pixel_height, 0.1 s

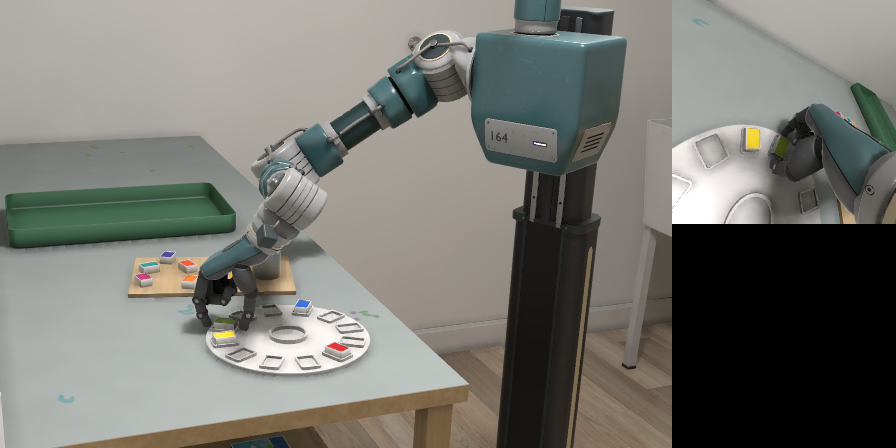R -151 578 1342, 0 100 0, -98 0 17, 26, tips 15 18 124, 15 76 125, 6 43 73, -9 41 64, -22 39 59. Base. Camera 601, 1 30 95, 100 -3 0

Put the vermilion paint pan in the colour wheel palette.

R224312033500500500499t500502500i500498500m500500501r500500502l500500500 B500500500
